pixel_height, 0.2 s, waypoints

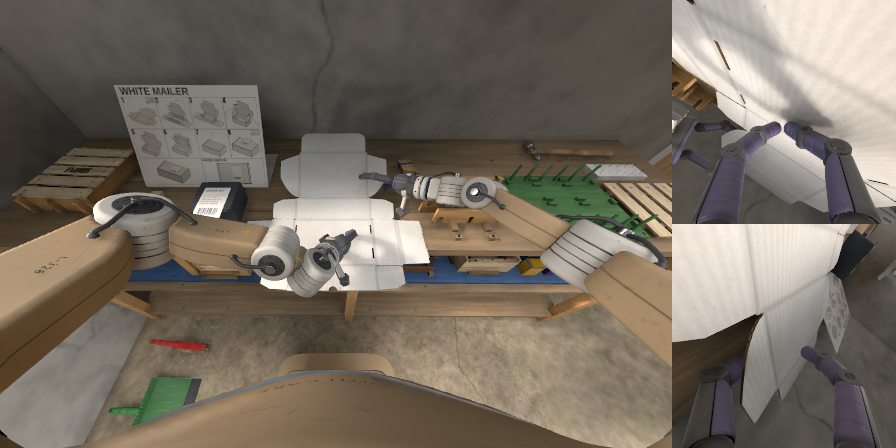R 96 453 515, -80 30 51, -52 -76 -38, 41, tips 0 -30 148, 0 28 148. L 22 513 355, 29 60 75, -83 54 -11, 2, tips 0 8 145, 0 -11 147. Base. Head 0 52. Camera 534, 0 79 61, 100 0 0

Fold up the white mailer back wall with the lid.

R368178095514489492482t500504499i500495499 L343236014499500500519t500519506i500500500 B500500500
